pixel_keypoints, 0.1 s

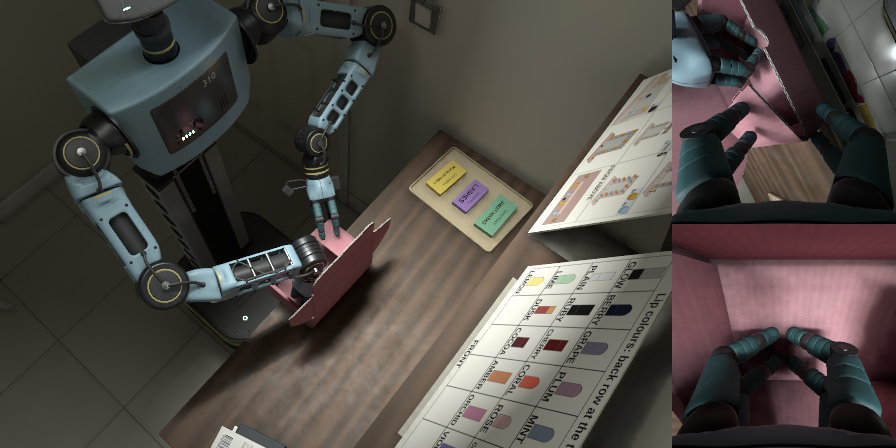R -59 171 1374, 0 47 88, 65 -67 35, 6, tips 19 -12 129, 19 10 129, -19 10 129, -19 -10 129. L -23 5 1385, 15 91 39, -16 -37 91, 69, tips 18 41 131, 19 -44 132, -19 -40 131, -19 40 131. Base. Camera 2151, -1 -46 -89

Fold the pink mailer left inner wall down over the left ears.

R473576507471610505480596507t500497502i500505502m500505502r500495502 L488439501491502485493510519t500477496i500536493m500534492r500466492 B500500500
